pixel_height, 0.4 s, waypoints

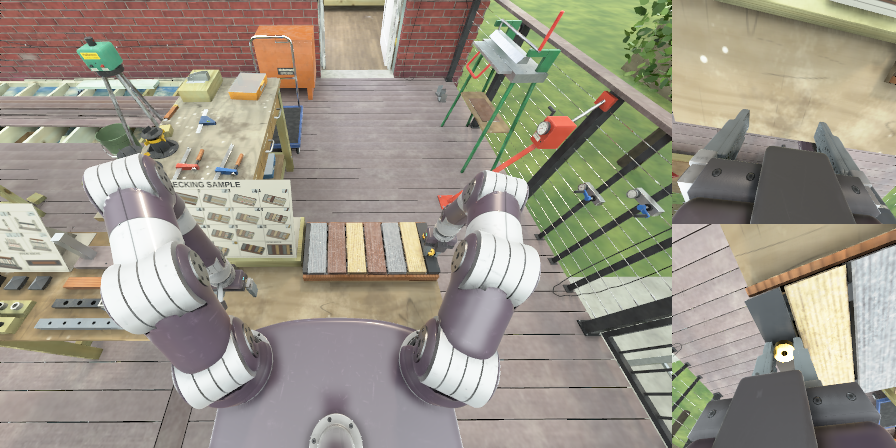R 356 806 437, 0 100 0, -99 0 14, 27. L -315 767 269, 0 100 1, 100 0 1, 94. Base. Head 0 55. Camera 882, 0 82 57, 100 0 0

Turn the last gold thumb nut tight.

R430251076500500500510 L238291115500500500501 B500500500 E500500
